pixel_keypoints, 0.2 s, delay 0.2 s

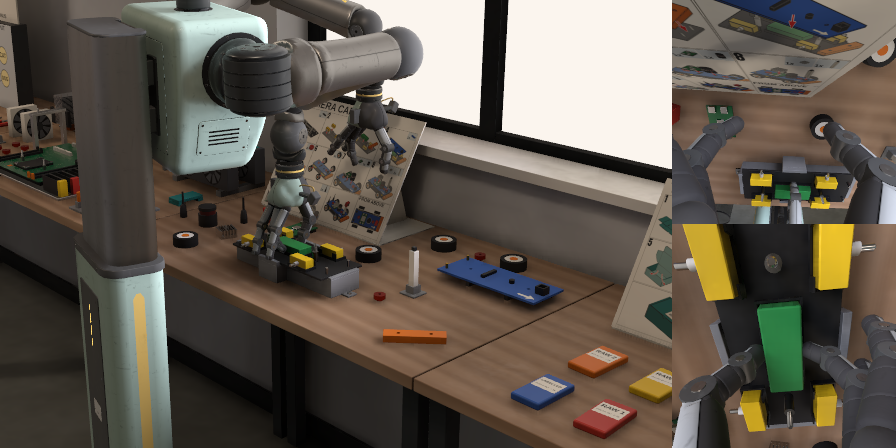R -95 40 2252, 1 96 29, -74 20 -64, 32, tips 0 -26 144, 23 77 145, 0 24 147, -23 77 145. L 75 -140 2418, 1 94 33, 68 24 -69, 75, tips 0 47 144, 23 -103 129, 0 -46 146, -23 -103 129. Base. Camera 1623, 0 -94 -33

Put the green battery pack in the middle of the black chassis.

R453435497467511500442522495t500492500i500513493m500509500r500513493 L532331500547414499516400501t500500500i500500500m500500500r500500500 B500500500
